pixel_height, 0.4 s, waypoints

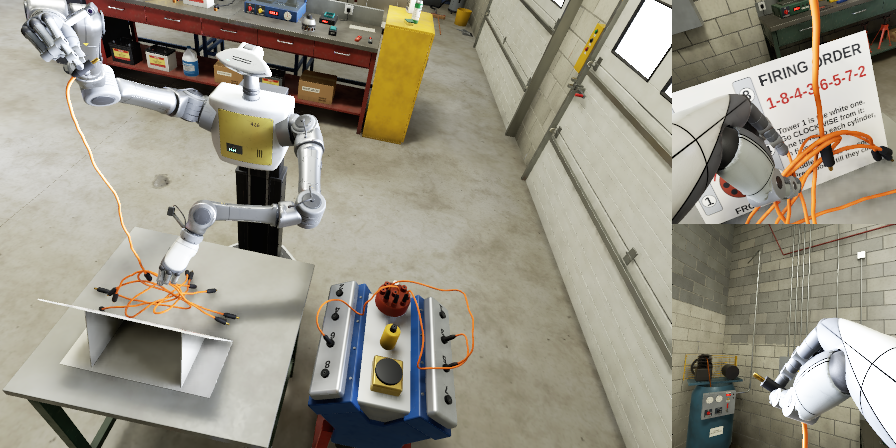R -442 344 754, 67 50 -54, -6 -69 -72, 0, tips 17 40 133, 18 60 135, 7 49 67, -11 46 60. L -382 981 779, -36 93 6, 15 0 99, 17, tips 15 -27 135, 16 -75 136, 7 -47 80, -11 -43 71. Base. Camera 1200, 10 66 74, 99 -14 0

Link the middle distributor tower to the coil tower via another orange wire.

R079065856500500500500t502531485i505469483m500500500r500499501 L163277206500500500501t500500500i500499500m499500500r500500500 B500500500
